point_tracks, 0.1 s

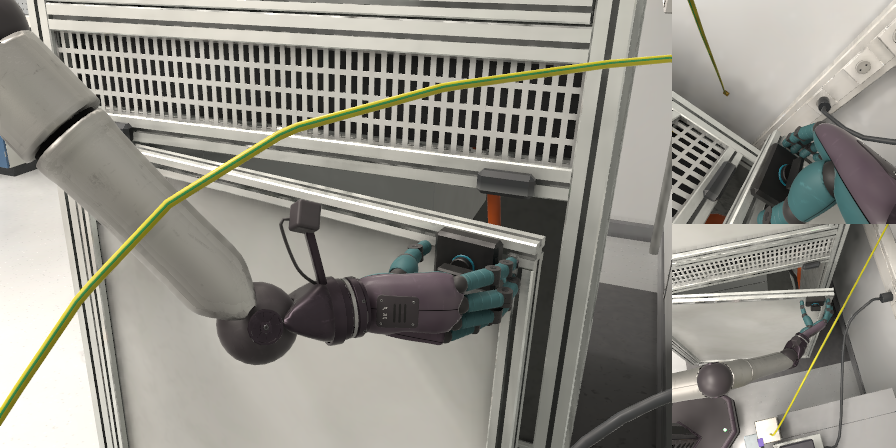R 137 38 724, 56 -31 77, 83 21 -52, 84, tips 15 -2 125, 21 98 126, 4 97 126, -13 97 122, -27 95 107. Camera 1529, 0 -93 -38
0: (409.4, 303.5, 0.631)
1: (418.6, 247.7, 0.751)
2: (509.0, 270.7, 0.697)
3: (0.015, -0.002, 0.125)
4: (0.021, 0.098, 0.126)
5: (0.004, 0.097, 0.126)
6: (-0.013, 0.097, 0.122)
7: (-0.027, 0.095, 0.107)

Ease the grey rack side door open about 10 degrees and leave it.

0: (408.9, 303.6, 0.630)
1: (417.6, 247.4, 0.749)
2: (509.5, 270.8, 0.695)
3: (0.015, -0.005, 0.125)
5: (0.004, 0.098, 0.126)
6: (-0.013, 0.098, 0.122)
7: (-0.027, 0.098, 0.106)
